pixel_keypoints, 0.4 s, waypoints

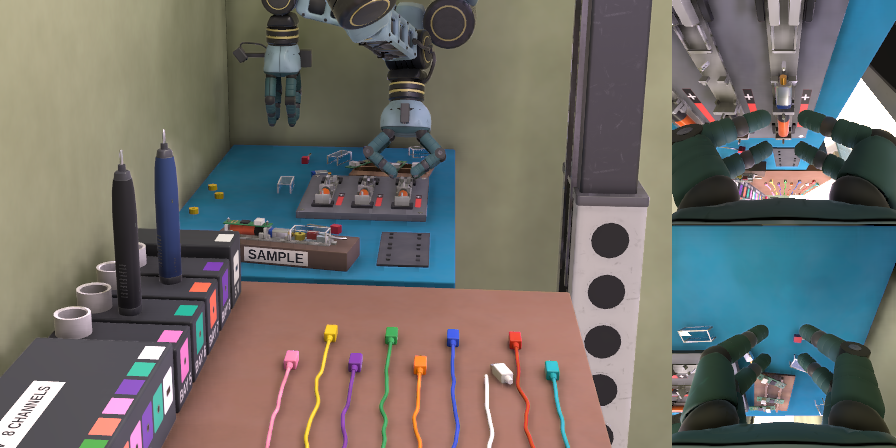R -97 -202 2082, 0 95 31, 9 -30 95, 31, tips 18 -24 131, 19 24 131, -19 24 131, -19 -23 131. L 112 -69 1842, -4 100 -8, 99 3 -10, 22, tips 19 19 109, 19 -19 109, -19 -19 109, -19 19 109. Base. Camera 526, 0 -95 -30

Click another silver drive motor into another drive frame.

R446241500442348482452327517t500459501i500541500m500539500r500461500 L568330500577438500555437500t500501500i500500500m500500500r500500500 B500500500
